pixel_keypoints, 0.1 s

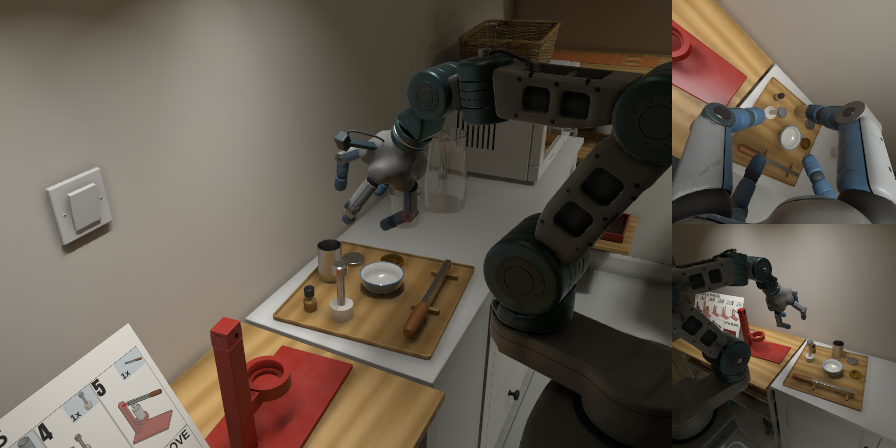R 49 -37 1019, -37 56 74, 56 -51 66, 77, tips 0 -46 158, 50 0 158, 0 50 158, -50 0 158. Camera 740, -4 -89 -46

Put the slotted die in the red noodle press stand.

R560409550522493554543450543t500505500i494500500m500494500r506500500
